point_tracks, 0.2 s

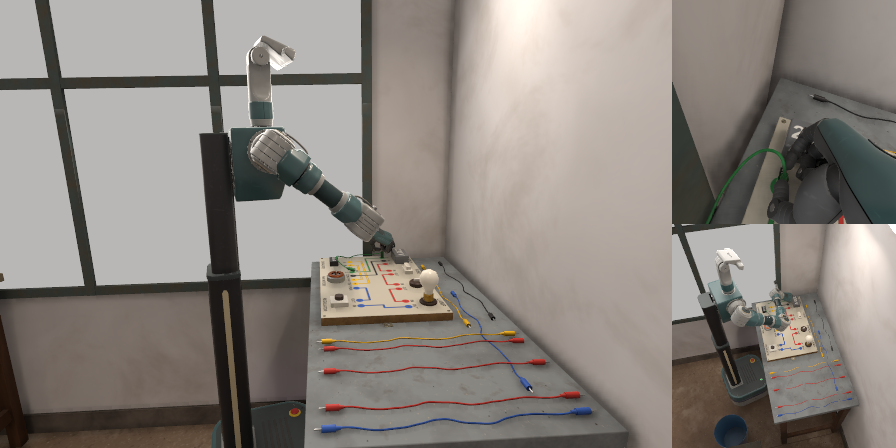R 193 118 1619, 3 81 58, 100 -1 -3, 5, tips 18 33 106, 18 61 107, 7 44 72, -10 41 61, -21 39 58. Base. Camera 1323, -2 -98 -22
0: (382.3, 228.0, 1.549)
1: (378.2, 251.1, 1.619)
2: (384.1, 251.0, 1.618)
3: (0.018, 0.033, 0.106)
4: (0.018, 0.061, 0.107)
5: (0.007, 0.044, 0.072)
6: (-0.010, 0.041, 0.061)
7: (-0.021, 0.039, 0.058)
base: (0.000, 0.000, 0.000)

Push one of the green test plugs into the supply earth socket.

0: (383.3, 226.2, 1.558)
1: (377.5, 251.3, 1.615)
2: (384.6, 250.7, 1.620)
3: (0.017, 0.029, 0.106)
4: (0.017, 0.065, 0.108)
5: (0.007, 0.043, 0.074)
6: (-0.010, 0.041, 0.063)
